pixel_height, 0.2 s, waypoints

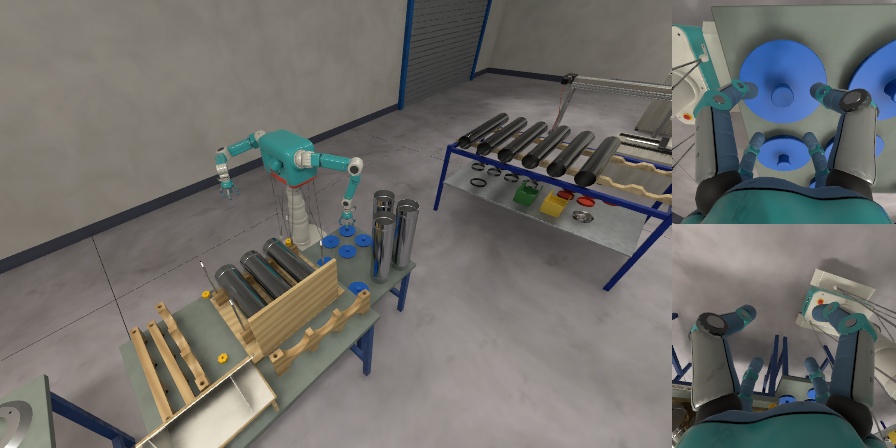R -825 1118 1724, 0 100 0, 98 0 22, 79, tips 0 -46 123, 47 0 123, 0 46 123, -47 0 123. L 23 1378 1654, -2 100 -1, 100 2 -4, 75, tips 0 44 123, 44 0 123, 0 -44 123, -44 0 123. Base. Camera 1464, -3 64 77, 100 4 0

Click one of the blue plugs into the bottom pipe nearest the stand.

R230194345500500500501t500500500i500500500m500500500r500500500 L346224078500500500497t500496500i496500500m500504500r504500500 B500500500
